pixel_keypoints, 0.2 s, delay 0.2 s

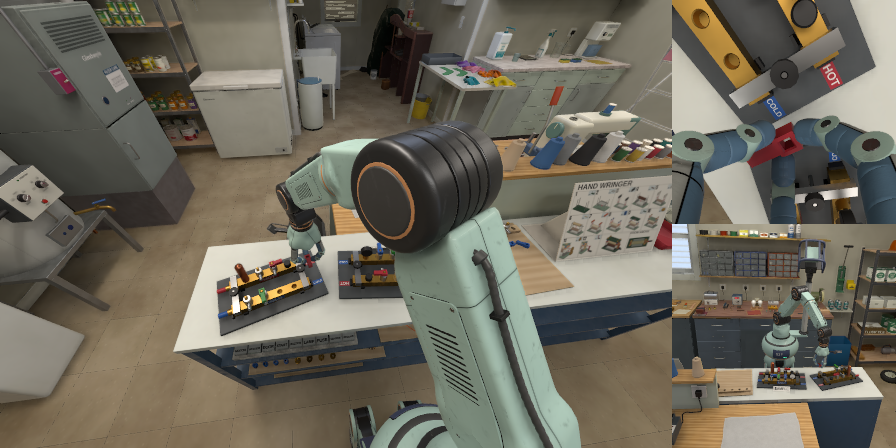R -89 102 697, 0 68 73, 63 -57 53, 17, tips 0 -16 146, 15 8 146, -15 8 146. Base. Head -6 47. Camera 715, 0 -68 -73

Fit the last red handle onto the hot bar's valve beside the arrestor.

R425515499432555506437549495t500505498i494497497m506496497 B500500500 E499500
